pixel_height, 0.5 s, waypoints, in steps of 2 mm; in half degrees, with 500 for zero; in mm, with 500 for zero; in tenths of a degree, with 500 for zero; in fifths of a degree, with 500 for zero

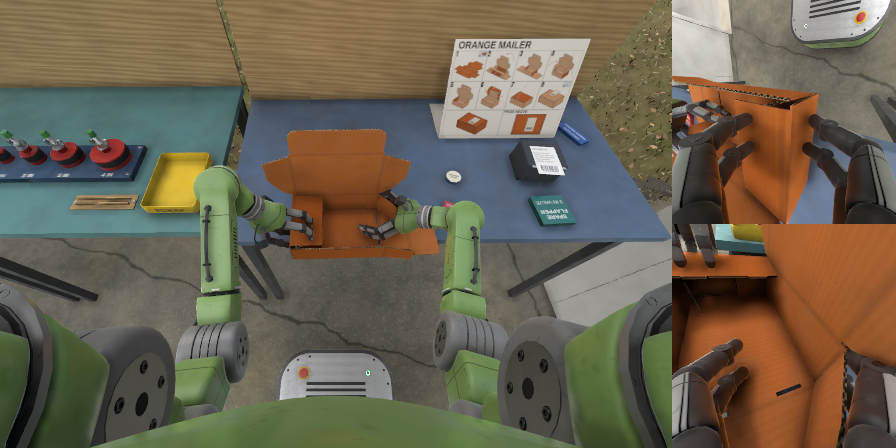R 101 697 438, -80 48 37, 33 -17 93, 91, tips 18 -53 147, 18 53 146, -18 53 147, -18 -52 147. L -105 668 352, 51 86 2, -86 51 -2, 61, tips 19 34 147, 18 -43 147, -18 -42 147, -18 30 147. Base. Head 0 60. Camera 1515, 0 87 50, 100 0 0

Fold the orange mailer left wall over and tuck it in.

R369216404502499497486t500500499i500494501m500499500r500490499 L296237413498499543490t500490500i500495500m500495500r500502500 B500500500 E501500
